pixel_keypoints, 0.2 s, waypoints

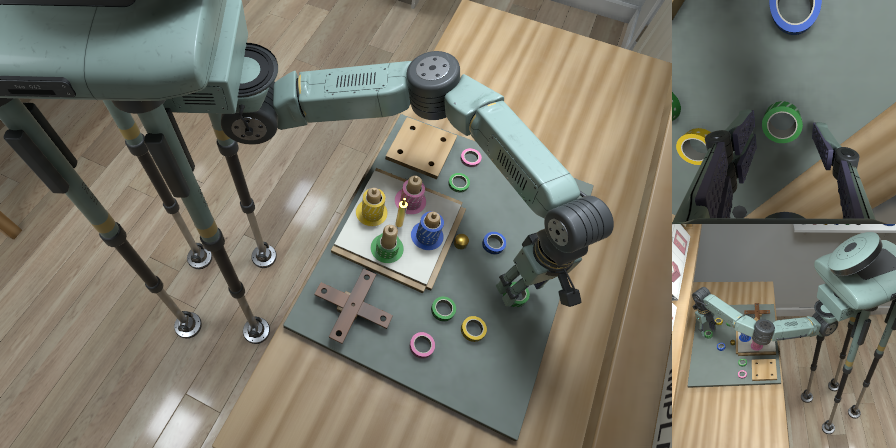R 351 118 955, 0 48 88, 95 -27 15, 58. Base. Camera 1819, 0 -48 -88

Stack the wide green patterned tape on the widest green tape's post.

R706555508 B500500500
